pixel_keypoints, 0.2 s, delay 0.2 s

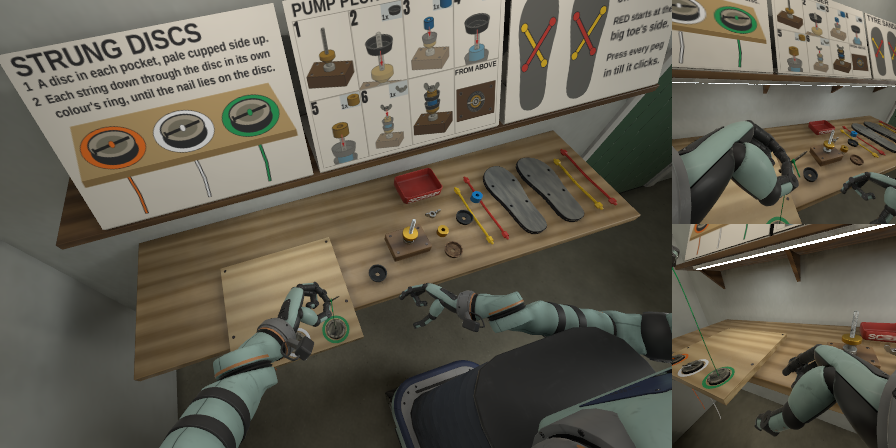R 174 201 740, -68 60 42, -36 -78 52, 39, tips 13 4 105, 12 75 105, 5 37 62. L -13 146 593, 76 14 63, 30 80 -53, 0, tips 15 -33 90, 16 -42 92, 5 -37 57. Base. Camera 802, -4 -54 -84

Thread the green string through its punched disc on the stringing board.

R615587500580646497566608502t500500500i501500500m500499500 L436616510494624506490605511t500498499i500502499m500500499 B500500500
